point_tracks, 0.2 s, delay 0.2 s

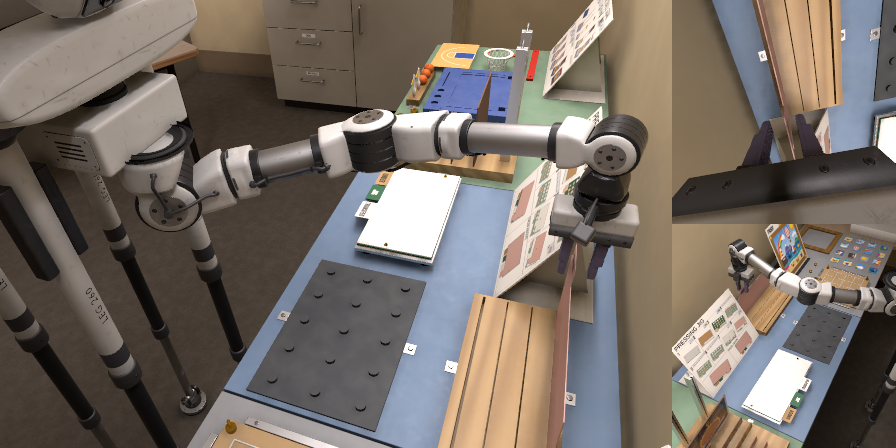R 385 69 802, 8 77 63, -93 -17 33, 33. Base. Camera 786, -8 -77 -63
0: (595.2, 206.6, 0.727)
1: (594.6, 269.7, 0.794)
2: (558.6, 263.0, 0.811)
base: (0.000, 0.000, 0.000)

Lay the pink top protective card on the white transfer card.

0: (595.2, 206.5, 0.727)
1: (583.3, 267.4, 0.799)
2: (569.6, 264.9, 0.806)
